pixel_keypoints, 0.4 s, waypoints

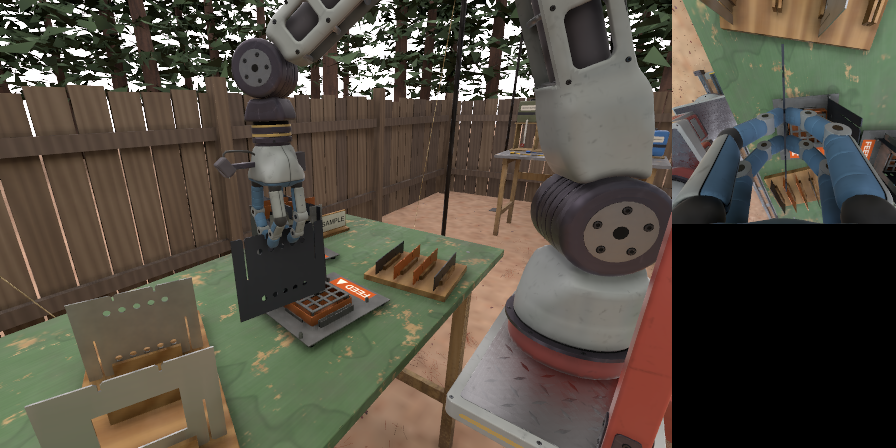R -92 20 558, 3 95 30, -61 -22 76, 0, tips 18 -5 145, 18 7 145, -18 7 146, -18 -5 146. Camera 414, -2 -95 -32

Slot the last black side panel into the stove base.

R484422617491520609484517606t500524485i500466477m500465476r500535475
